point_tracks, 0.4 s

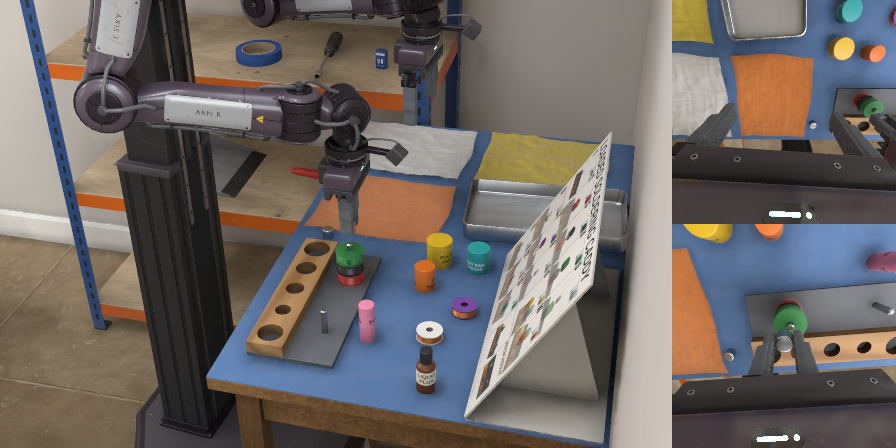R 22 -2 1596, 4 84 54, -29 53 -80, 21. L 149 -211 1680, 4 84 54, -37 51 -78, 110. Base. Camera 1755, -4 -84 -54
0: (345.8, 158.5, 1.531)
1: (351.7, 215.3, 1.612)
2: (344.9, 228.1, 1.580)
10: (420.5, 38.1, 1.615)
11: (408.7, 118.6, 1.629)
12: (430.6, 87.8, 1.730)
base: (0.000, 0.000, 0.000)

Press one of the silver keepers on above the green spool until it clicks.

0: (346.2, 170.3, 1.532)
1: (350.3, 229.8, 1.605)
2: (346.9, 236.2, 1.588)
10: (420.5, 38.2, 1.615)
11: (408.7, 118.6, 1.629)
12: (430.7, 87.8, 1.730)
